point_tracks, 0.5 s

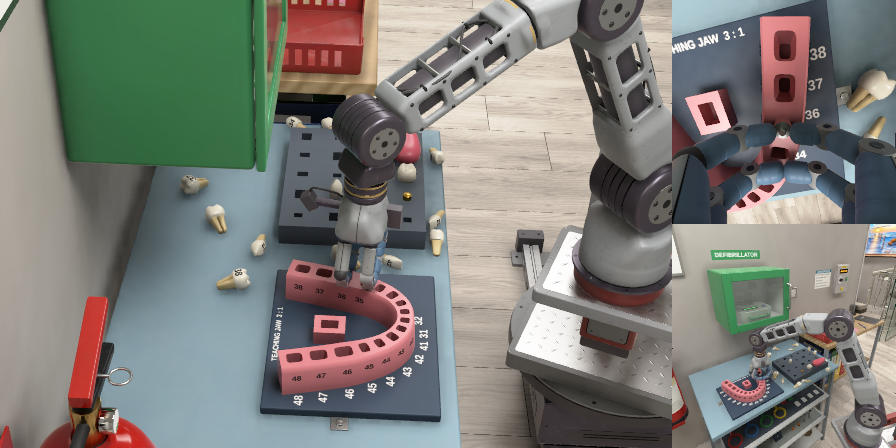R 35 78 1622, -3 80 60, 23 -58 78, 10, tips 19 -14 131, 18 13 131, -18 6 129, -18 -7 129. Base. Camera 1100, 3 -80 -60
0: (363.1, 209.7, 1.551)
1: (357.0, 283.1, 1.611)
2: (361.4, 270.2, 1.634)
3: (0.019, -0.014, 0.131)
4: (0.018, 0.013, 0.131)
5: (-0.018, 0.006, 0.129)
6: (-0.018, -0.007, 0.129)
base: (0.000, 0.000, 0.000)

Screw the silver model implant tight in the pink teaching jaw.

0: (363.2, 210.6, 1.548)
1: (356.4, 281.5, 1.613)
2: (361.2, 273.4, 1.628)
3: (0.019, -0.009, 0.128)
4: (0.018, 0.004, 0.127)
5: (-0.018, 0.002, 0.127)
6: (-0.018, -0.003, 0.127)
